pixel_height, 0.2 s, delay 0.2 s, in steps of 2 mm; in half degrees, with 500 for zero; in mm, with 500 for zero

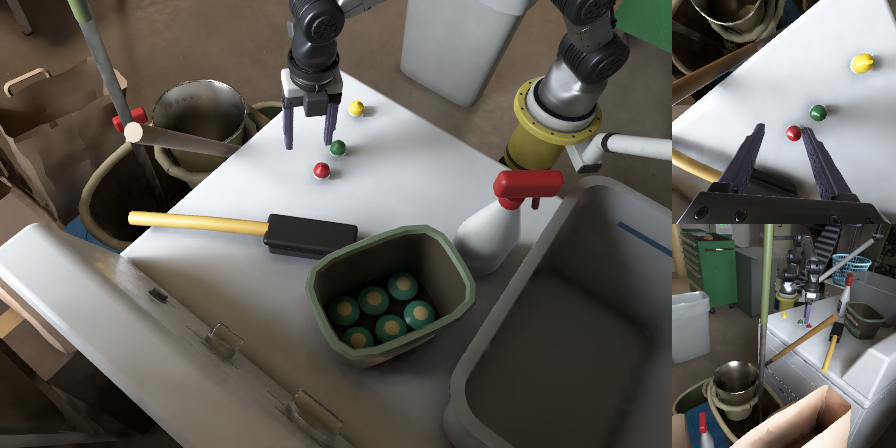R -10 649 538, -3 100 0, 98 3 21, 52. Camera 1637, 5 86 51, 100 -5 0

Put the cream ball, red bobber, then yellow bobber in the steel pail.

R322151491500507496500
